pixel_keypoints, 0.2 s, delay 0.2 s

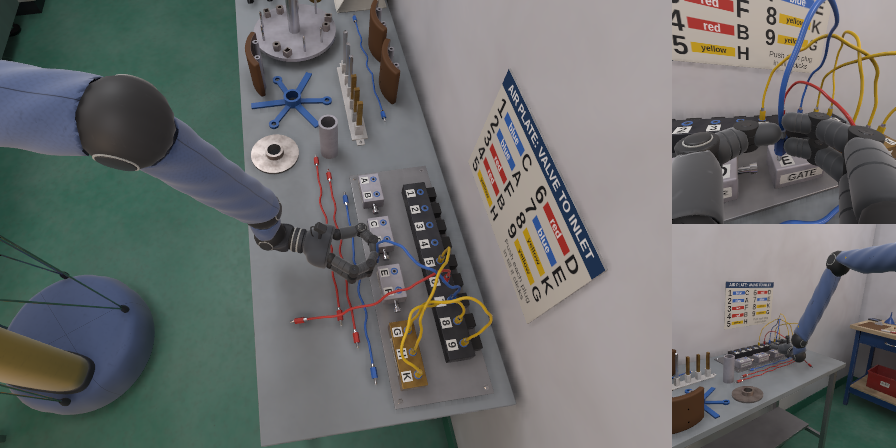R 98 77 1012, 98 20 -6, -20 84 -50, 1, tips 0 -15 160, 15 7 159, -15 11 160. Base. Camera 1041, -1 -47 -88

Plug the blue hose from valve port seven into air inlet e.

R509542507558552503557560507t500510493i500495497m500492496 B500500500
